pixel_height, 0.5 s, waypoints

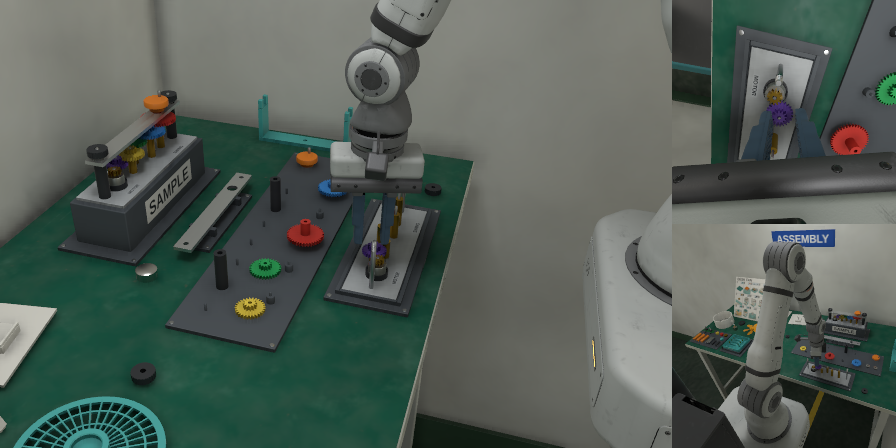R 62 509 772, 0 100 0, -100 0 -2, 23. Base. Camera 568, 2 54 84, 100 -3 0

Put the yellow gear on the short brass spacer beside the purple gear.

R255273052500532500504 B500500500
